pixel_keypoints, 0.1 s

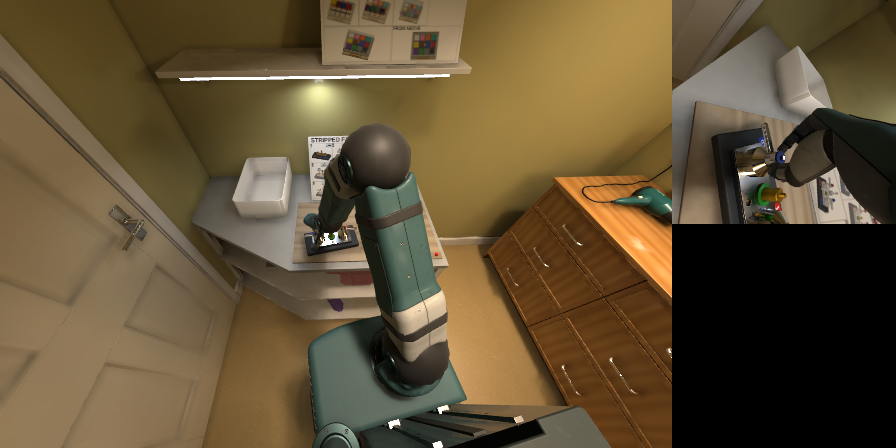R -70 29 884, 20 43 88, -72 -54 43, 7, tips 15 31 124, 16 63 125, 6 43 67. Base. Head -12 52. Camera 821, 0 -62 -78

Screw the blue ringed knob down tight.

R472488503483512504480508499t501508498i501493498m500500498
